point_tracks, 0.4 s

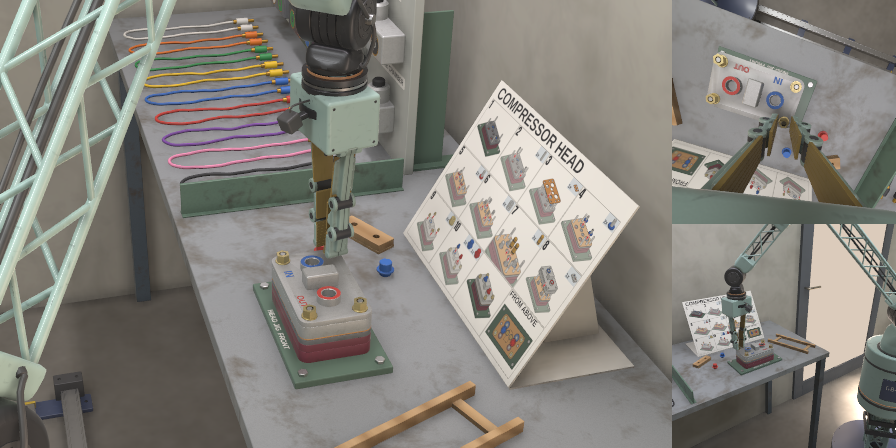R -8 17 1597, -2 86 50, -46 -45 76, 25. Base. Camera 930, 3 -86 -50
0: (331.6, 161.5, 1.537)
1: (336.8, 241.7, 1.580)
2: (322.8, 227.7, 1.614)
base: (0.000, 0.000, 0.000)

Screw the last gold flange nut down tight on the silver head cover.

0: (332.3, 161.5, 1.537)
1: (336.5, 239.9, 1.585)
2: (323.3, 229.5, 1.610)
